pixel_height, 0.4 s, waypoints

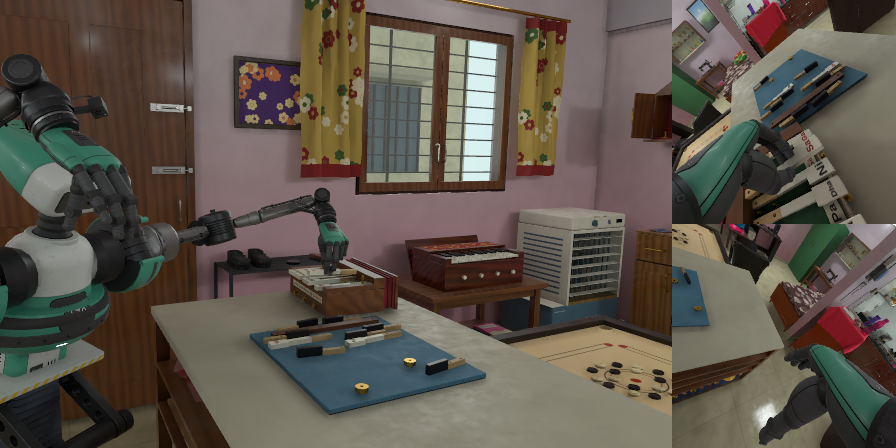R -324 108 733, 0 100 0, 92 0 -39, 96, tips 15 -12 123, 21 106 124, 4 106 125, -13 107 122, -28 104 102. L -20 341 1550, -5 100 -4, -42 1 91, 10, tips 15 -34 124, 24 -60 125, 7 -59 126, -10 -42 59, -22 -40 54. Base. Camera 466, 0 13 99, 100 -2 0

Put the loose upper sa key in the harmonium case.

R099225358 L325268121501503500490t500494498i500502499m499503498r500500500l500500501 B500500500
